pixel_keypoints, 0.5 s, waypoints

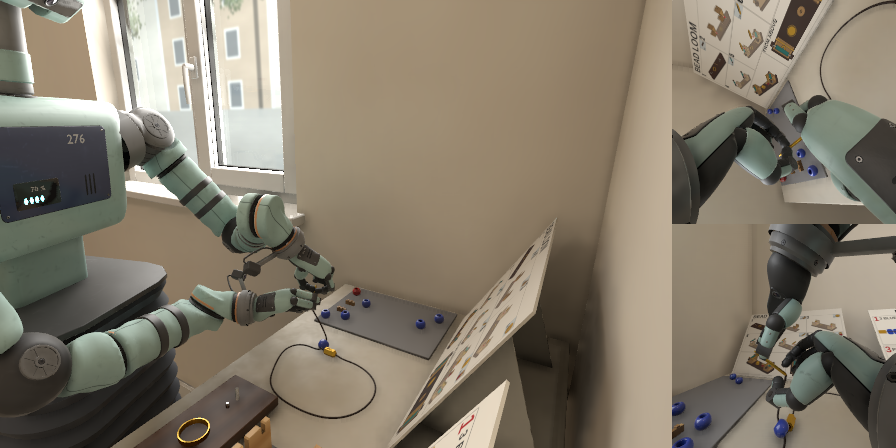R -41 160 723, 79 29 54, 61 -37 -70, 9, tips 14 23 90, 15 52 91, 5 36 62. L -39 136 742, -2 73 68, -99 -12 11, 0, tips 14 -31 90, 16 -42 91, 5 -38 53. Base. Camera 1242, 0 -96 -27

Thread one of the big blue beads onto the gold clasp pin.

R423603500475622496481619504t500506500i500491500m500500500 L479539500t503490494i502510494m500500500 B500500500
